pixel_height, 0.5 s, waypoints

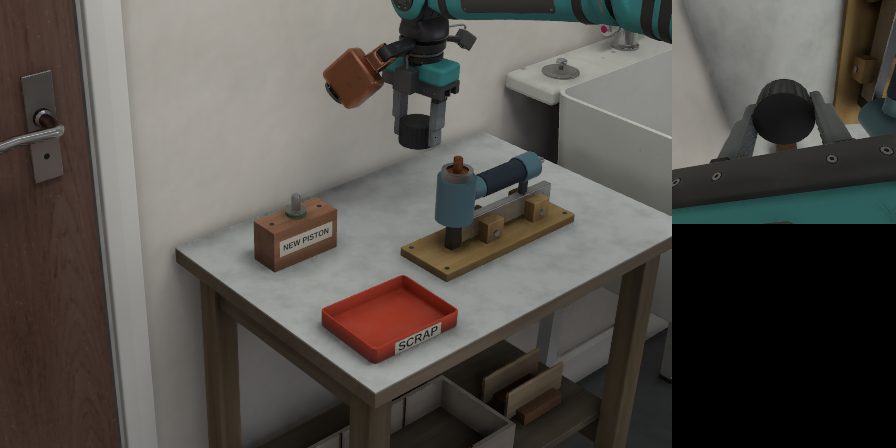R 135 721 1558, 0 100 -1, 75 0 -66, 55. Camera 854, 1 49 87, 100 -1 0

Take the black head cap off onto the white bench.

R412194021501504500490
